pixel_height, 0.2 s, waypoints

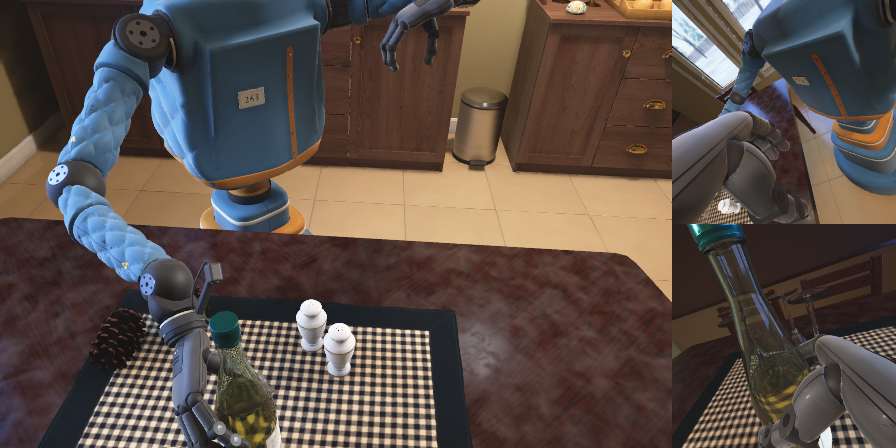R -109 619 396, 78 57 -24, -30 1 -95, 69, tips 17 5 124, 27 89 125, 6 92 125, -16 90 121. L 153 371 1049, 1 100 0, 99 -1 17, 62, tips 17 -8 124, 27 -86 124, 6 -86 125, -16 -86 121. Camera 739, 1 60 80, 100 -1 0

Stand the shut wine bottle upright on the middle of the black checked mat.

R247413124499499500485t505529498i499484499m500491499r498496500 L409057369500500500501t500500500i500500500m500500500r500500500
